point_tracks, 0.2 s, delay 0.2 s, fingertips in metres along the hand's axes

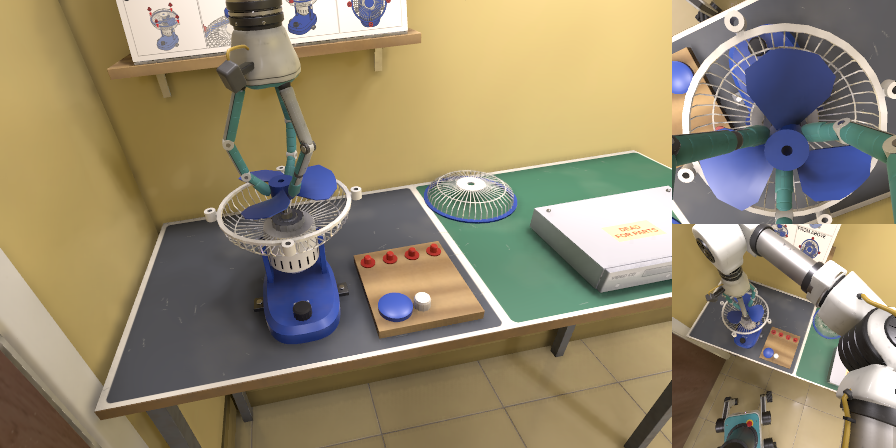R -75 -56 539, 6 81 58, -72 -37 59, 29, tips 0 -20 198, 19 11 199, -17 10 199. Base. Camera 454, -8 -82 -57
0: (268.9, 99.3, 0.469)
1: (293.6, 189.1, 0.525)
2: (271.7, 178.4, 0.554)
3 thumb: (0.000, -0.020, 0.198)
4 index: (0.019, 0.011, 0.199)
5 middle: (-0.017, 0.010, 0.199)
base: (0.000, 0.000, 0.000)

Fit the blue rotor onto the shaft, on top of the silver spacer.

0: (272.9, 121.7, 0.486)
1: (293.1, 204.7, 0.546)
2: (278.1, 196.9, 0.566)
3 thumb: (0.000, -0.011, 0.196)
4 index: (0.004, 0.002, 0.193)
5 middle: (-0.003, 0.002, 0.194)
